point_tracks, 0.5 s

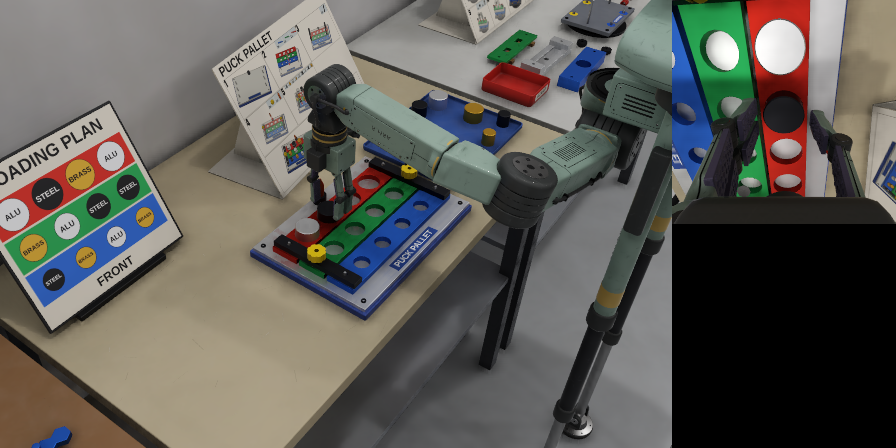R -13 -46 1432, -1 75 66, -77 -43 48, 56. Base. Camera 985, 1 -75 -66
0: (328.5, 148.2, 1.353)
1: (343.2, 207.5, 1.414)
2: (313.2, 191.1, 1.450)
base: (0.000, 0.000, 0.000)

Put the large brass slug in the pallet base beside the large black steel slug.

0: (356.1, 110.1, 1.366)
1: (370.4, 170.8, 1.426)
2: (338.4, 154.8, 1.464)
